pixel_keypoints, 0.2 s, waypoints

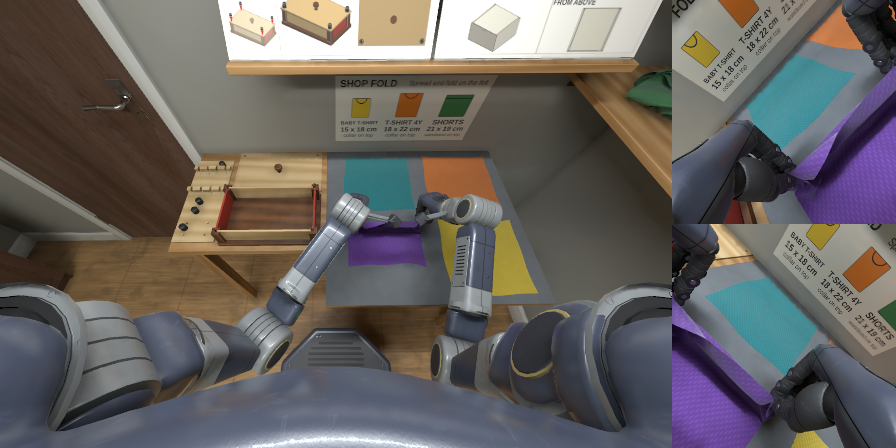R 260 -14 743, 0 50 87, -19 -85 49, 0, tips 15 40 124, 22 51 126, 4 46 125, -13 46 122, -28 49 109. L 68 -12 750, -1 50 87, -23 84 -49, 0, tips 14 -41 125, 22 -52 126, 5 -51 126, -13 -47 122, -28 -49 109. Base. Head 0 60. Camera 724, 0 -50 -87

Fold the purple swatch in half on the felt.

R595456521583494518581486518t505534482i496477488m501491495r500501500l500500500 L524457521520495519521487518t506462480i496523489m500510494r500500500l500500500 B500500500
